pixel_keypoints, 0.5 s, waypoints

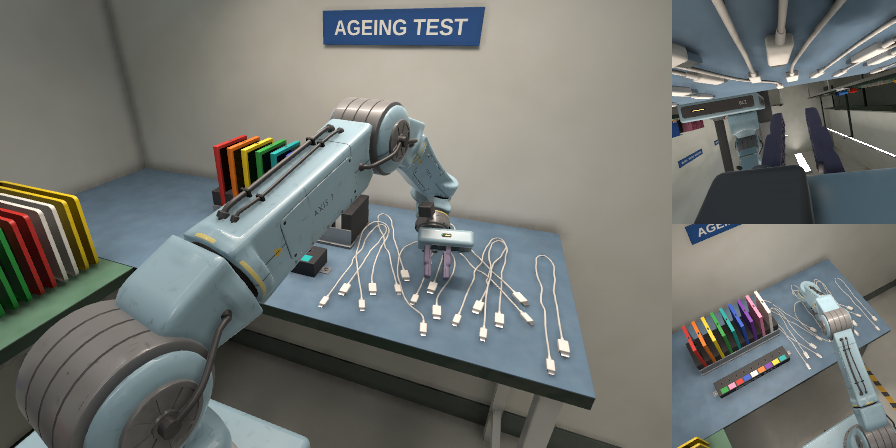R 181 91 728, -15 88 -46, 98 8 -17, 22. Camera 1271, 0 -89 -45

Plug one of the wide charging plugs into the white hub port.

R599530479583613480606617477
